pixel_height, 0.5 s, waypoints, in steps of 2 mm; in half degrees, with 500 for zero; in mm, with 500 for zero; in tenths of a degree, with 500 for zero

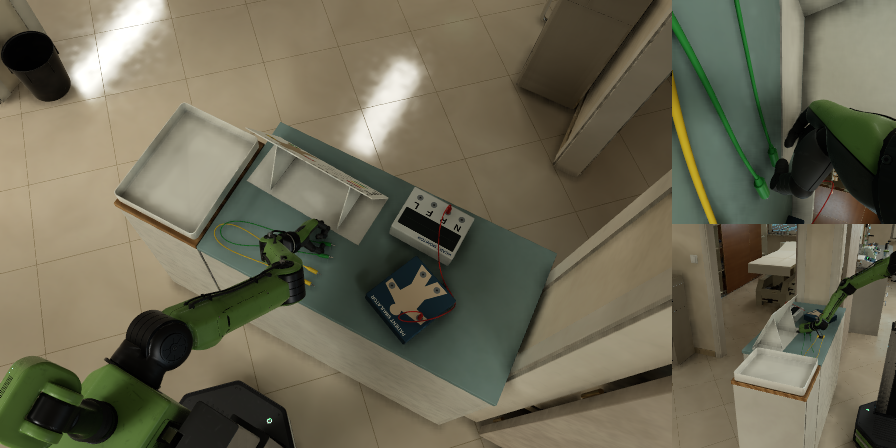R 30 1678 652, 76 63 -14, 18 0 98, 10, tips 18 29 107, 18 65 108, 7 43 74, -10 40 66. Base. Camera 2526, 3 92 39, 100 -3 0

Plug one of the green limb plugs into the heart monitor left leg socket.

R327239417501500507501t500500500i500500500m500500500r500500500 B500500500
